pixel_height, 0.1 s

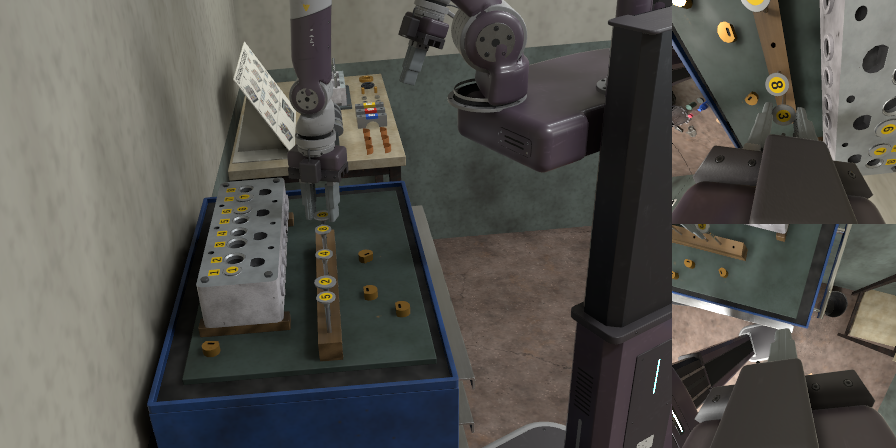R 111 463 1430, -36 92 -18, -45 0 89, 0. L -72 612 1157, -1 100 -2, -94 0 34, 32. Base. Camera 736, -4 48 87, 100 8 0

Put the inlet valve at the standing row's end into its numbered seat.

R407077272 L320198150500500500490
